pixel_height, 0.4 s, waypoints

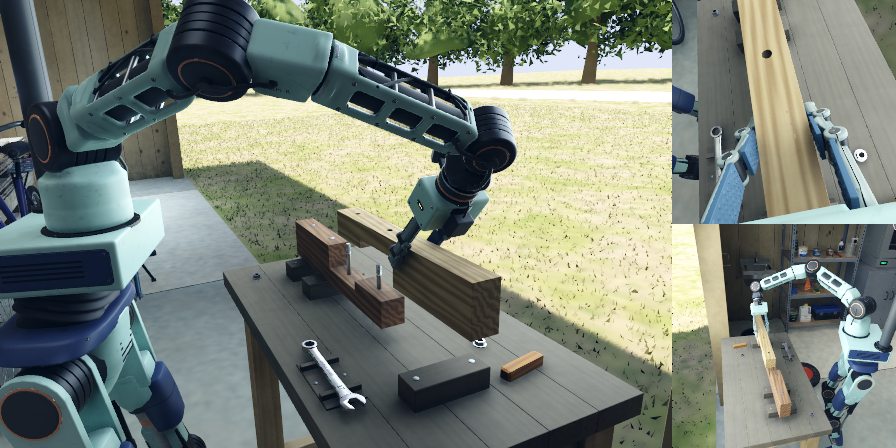R 119 306 820, -26 76 59, 92 0 40, 49. Base. Camera 492, -1 29 96, 100 4 0

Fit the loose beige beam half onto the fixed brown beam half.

R400258182500500501490 B500500500
